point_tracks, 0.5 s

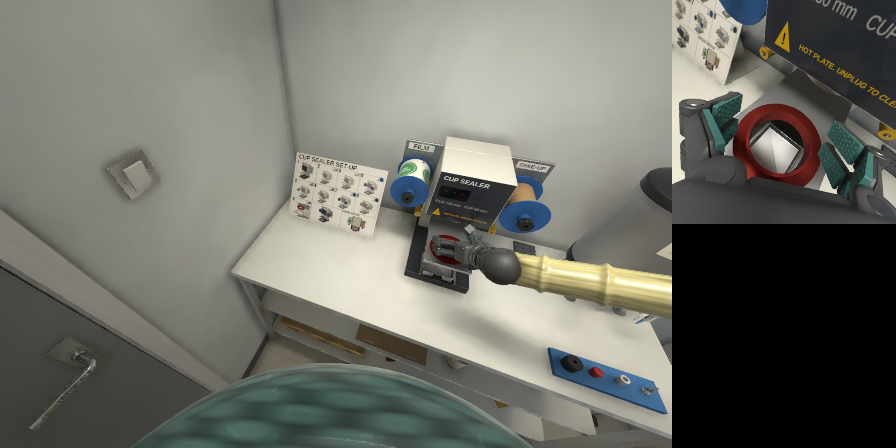R 382 59 820, -6 -18 98, 100 -6 5, 104. Base. Camera 841, 0 -70 -72
0: (472.4, 251.6, 0.702)
1: (432.2, 242.1, 0.817)
2: (468.5, 239.8, 0.823)
base: (0.000, 0.000, 0.000)

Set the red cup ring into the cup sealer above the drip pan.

0: (481.1, 270.8, 0.636)
1: (430.4, 263.6, 0.739)
2: (467.9, 252.2, 0.764)
